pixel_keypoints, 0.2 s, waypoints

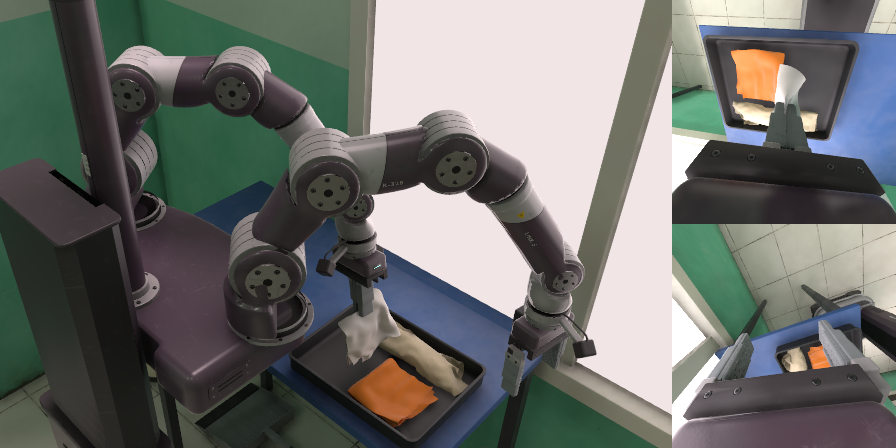R 325 247 1171, -2 82 57, -80 33 -50, 93. L 50 153 1295, 9 88 47, -63 -32 71, 4. Base. Camera 1041, 1 -82 -58

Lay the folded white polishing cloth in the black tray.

R706639500714697500670741500 L524544496526625494532632497 B500500500
